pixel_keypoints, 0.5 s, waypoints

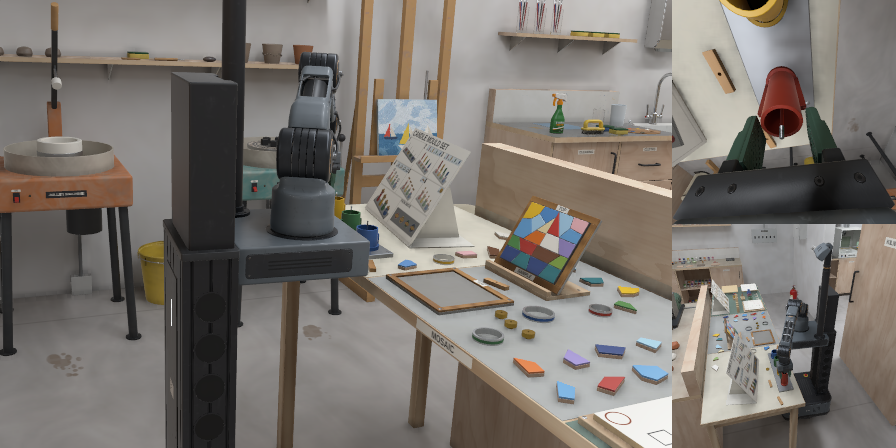R -46 -114 2169, -7 96 26, -91 4 -41, 48. Base. Camera 1426, 5 -96 -27

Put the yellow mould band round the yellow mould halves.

R496367478507428481479429477 B500500500
